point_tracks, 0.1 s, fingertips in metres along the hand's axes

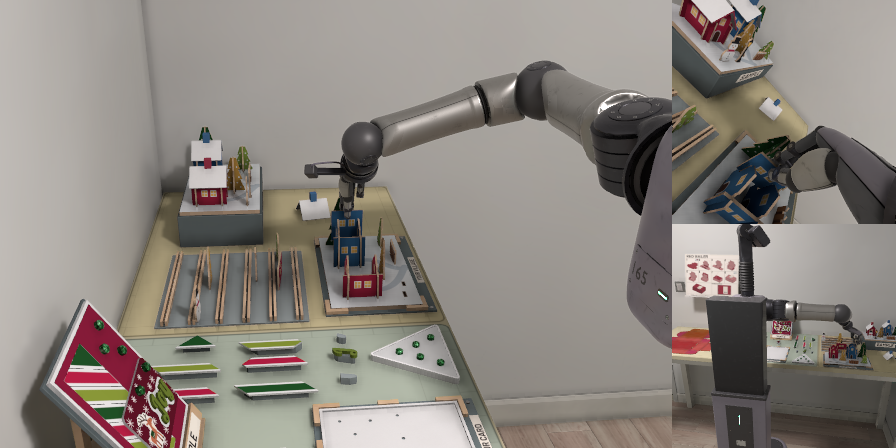R 21 -24 1239, -4 87 48, -3 -49 87, 0, tips 12 33 105, 20 43 106, 5 45 106, -9 37 47. Base. Camera 614, 1 -90 -43
0: (349.6, 150.8, 1.181)
1: (346.3, 212.5, 1.231)
2: (345.9, 207.5, 1.248)
3 thumb: (0.012, 0.033, 0.105)
4 index: (0.020, 0.043, 0.106)
5 middle: (0.005, 0.045, 0.106)
6 ring: (-0.009, 0.037, 0.047)
base: (0.000, 0.000, 0.000)

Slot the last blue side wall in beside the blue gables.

0: (349.7, 155.0, 1.185)
1: (346.5, 216.4, 1.234)
2: (346.0, 211.3, 1.252)
3 thumb: (0.014, 0.048, 0.099)
4 index: (0.018, 0.036, 0.103)
5 middle: (0.005, 0.038, 0.103)
